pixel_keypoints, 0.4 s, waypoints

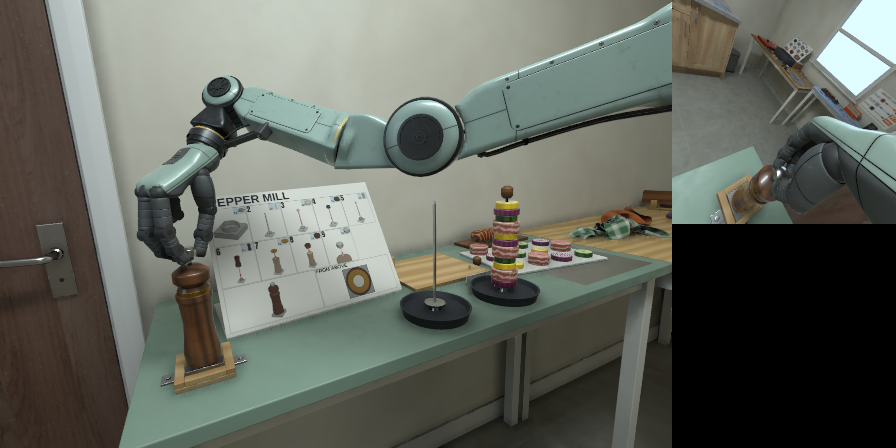R -229 39 502, 6 98 19, -59 19 -78, 14, tips 20 38 148, 31 72 150, 8 71 149, -14 50 70. Base. Camera 325, -6 -98 -19

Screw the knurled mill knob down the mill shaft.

R340417499358533489345537510t503526491i497484495m499490495r500501498 B500500500
